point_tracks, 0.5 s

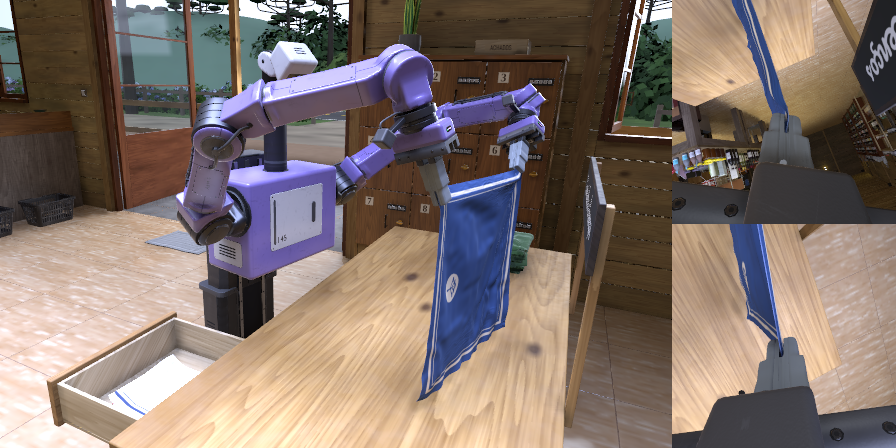R 177 -46 792, 34 91 25, 76 -11 -65, 2. L 416 -132 1081, -28 83 -49, 62 -23 -75, 2. Base. Camera 1414, 2 -96 -29
0: (418.6, 127.4, 0.762)
1: (434.2, 196.4, 0.799)
2: (445.8, 194.5, 0.785)
10: (520.7, 127.4, 1.139)
11: (520.3, 163.9, 1.073)
12: (511.7, 167.0, 1.089)
base: (0.000, 0.000, 0.000)

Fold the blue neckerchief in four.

0: (414.9, 140.8, 0.771)
1: (430.9, 208.4, 0.808)
2: (441.4, 206.8, 0.795)
10: (517.4, 136.5, 1.149)
11: (516.5, 173.3, 1.083)
12: (508.7, 176.0, 1.098)
